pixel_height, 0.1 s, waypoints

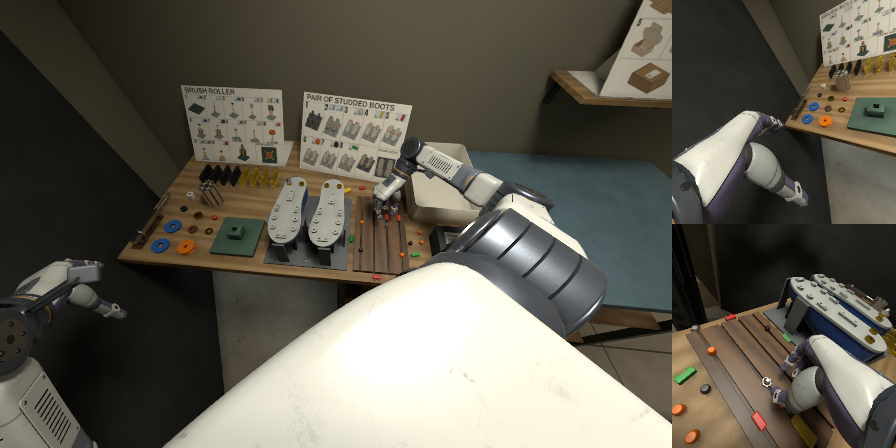R 175 613 480, 11 96 -28, -93 0 -37, 16, tips 15 25 124, 15 69 126, 7 43 74, -10 40 66, -22 39 59. L -436 419 146, -5 98 20, 69 18 -70, 96, tips 15 12 123, 21 -106 124, 4 -106 125, -13 -107 122, -28 -104 102. Base. Head -40 54. Camera 671, 0 81 58, 100 0 0

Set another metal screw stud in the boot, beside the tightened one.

R385214059501501500499t500501500i500500500m500500500r500500500l500500500 L105290253499500499500 B500500500 E504500
